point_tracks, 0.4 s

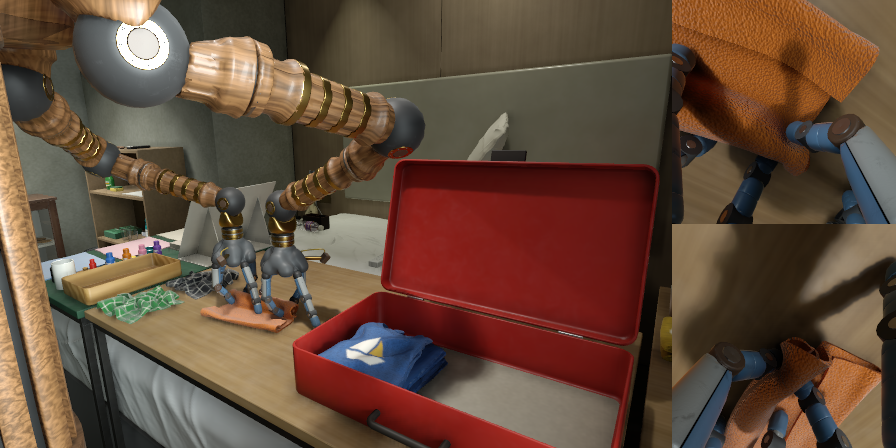R -134 230 1155, 2 98 20, -74 15 -65, 11, tips 0 -12 177, 126 0 173, 0 18 177, -116 0 177. L -290 214 1251, 1 98 21, -75 15 -65, 14, tips 0 17 178, 116 0 177, 0 -16 178, -116 0 177. Base. Camera 502, -4 -97 -23
0: (283.2, 265.6, 1.131)
1: (289.7, 306.7, 1.165)
2: (280.4, 309.9, 1.145)
3: (0.000, -0.012, 0.177)
4: (0.126, 0.000, 0.173)
5: (0.000, 0.018, 0.177)
6: (-0.116, 0.000, 0.177)
10: (233.1, 256.7, 1.226)
11: (230.5, 297.8, 1.240)
12: (240.9, 294.8, 1.262)
13: (0.000, 0.017, 0.178)
14: (0.116, 0.000, 0.177)
15: (0.000, -0.016, 0.178)
16: (-0.116, 0.000, 0.177)
base: (0.000, 0.000, 0.000)

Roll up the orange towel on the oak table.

0: (283.2, 262.3, 1.128)
1: (288.1, 304.1, 1.159)
2: (282.1, 306.1, 1.146)
3: (0.000, -0.007, 0.174)
4: (0.129, 0.000, 0.171)
5: (0.000, 0.009, 0.173)
10: (232.5, 253.9, 1.224)
11: (232.1, 294.4, 1.243)
12: (238.4, 292.6, 1.256)
13: (0.000, 0.010, 0.174)
14: (0.115, 0.000, 0.177)
15: (0.000, -0.007, 0.173)
